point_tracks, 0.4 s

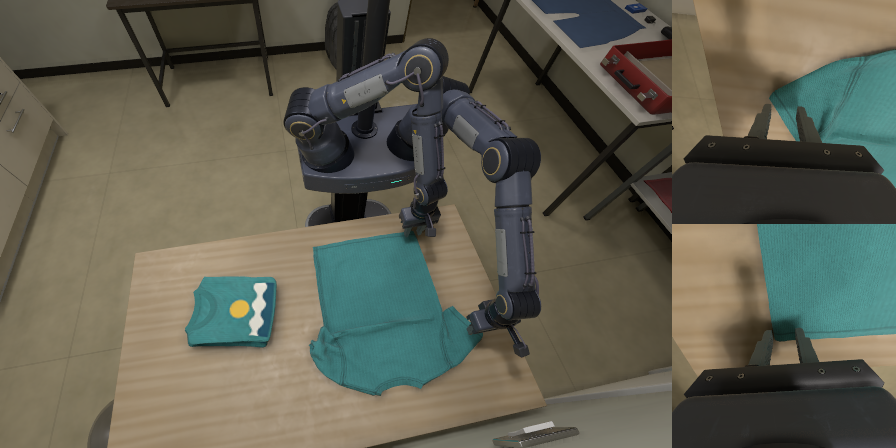R 251 26 1078, -1 53 85, -98 15 -11, 32. L 395 290 914, -2 52 85, -98 15 -11, 36. Base. Camera 969, 1 -53 -85
0: (420.4, 210.4, 0.976)
1: (419.6, 229.7, 1.081)
2: (404.2, 232.2, 1.075)
10: (496.3, 315.4, 0.811)
11: (468.2, 329.6, 0.911)
12: (487.0, 325.8, 0.917)
base: (0.000, 0.000, 0.000)

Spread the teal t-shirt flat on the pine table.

0: (418.5, 214.1, 0.994)
1: (417.9, 232.7, 1.099)
2: (402.8, 235.2, 1.093)
10: (492.4, 318.6, 0.831)
11: (465.3, 332.4, 0.930)
12: (483.7, 328.8, 0.936)
